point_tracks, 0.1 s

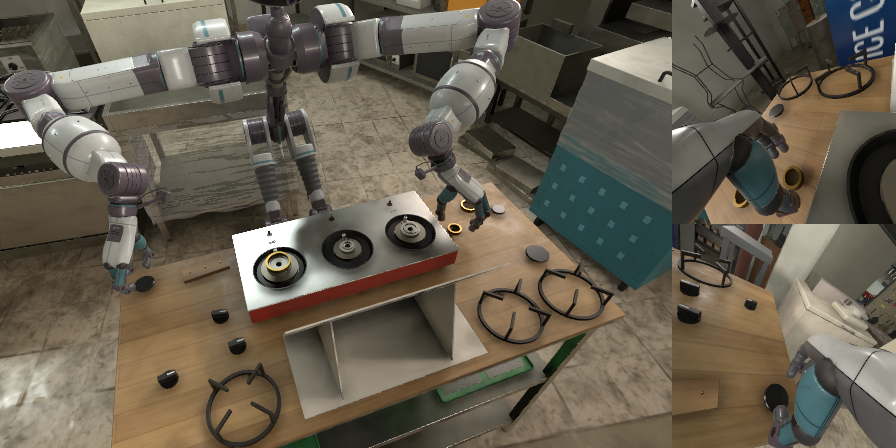R -500 136 993, 2 72 69, -19 68 -71, 32, tips 24 22 136, 24 94 137, 8 54 93. L 344 -13 1102, 2 72 70, -93 -24 27, 66, tips 21 -14 153, 33 -101 155, 9 -101 155. Base. Camera 817, -2 -71 -70
0: (119.6, 244.2, 0.910)
1: (143.8, 268.7, 1.012)
2: (132.8, 284.5, 0.975)
3: (0.024, 0.022, 0.136)
4: (0.024, 0.094, 0.137)
5: (0.008, 0.054, 0.093)
10: (466.0, 185.1, 1.018)
11: (441.5, 214.9, 1.113)
12: (472.5, 222.1, 1.090)
13: (0.021, -0.014, 0.153)
14: (0.033, -0.101, 0.155)
15: (0.009, -0.101, 0.155)
base: (0.000, 0.000, 0.000)

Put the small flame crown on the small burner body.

0: (119.7, 244.3, 0.910)
1: (144.0, 268.6, 1.012)
2: (132.8, 284.7, 0.975)
5: (0.008, 0.054, 0.094)
10: (464.9, 189.0, 1.028)
11: (442.4, 218.5, 1.122)
12: (469.9, 225.0, 1.101)
13: (0.021, -0.019, 0.153)
14: (0.033, -0.096, 0.155)
15: (0.009, -0.096, 0.155)
